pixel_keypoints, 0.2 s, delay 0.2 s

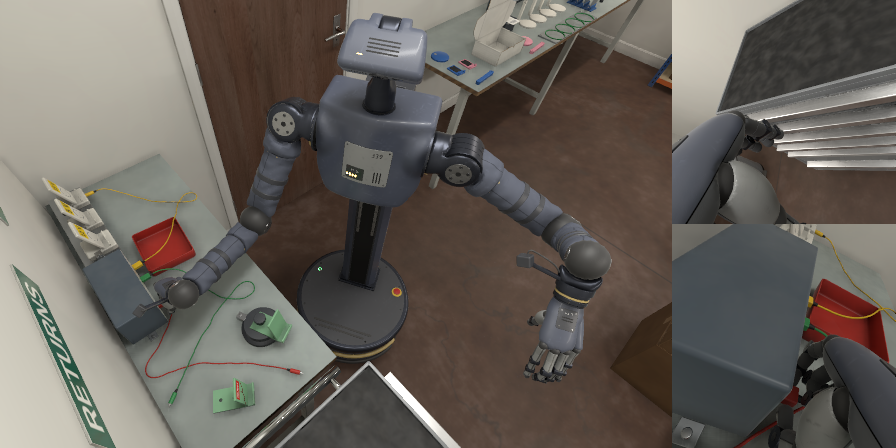R -505 242 1139, -25 67 70, -59 -68 44, 8, tips 15 33 104, 18 68 107, 7 45 63, -10 43 55, -22 42 51. L 412 259 809, -4 61 80, 31 -75 58, 96, tips 15 12 123, 21 -106 124, 4 -106 125, -13 -107 122, -28 -104 102. Base. Camera 1107, 4 -61 -79

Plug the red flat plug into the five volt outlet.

R332582481337624479330610482t501495501i500499500m500498507r500498506l501498505 L721648500 B500500500
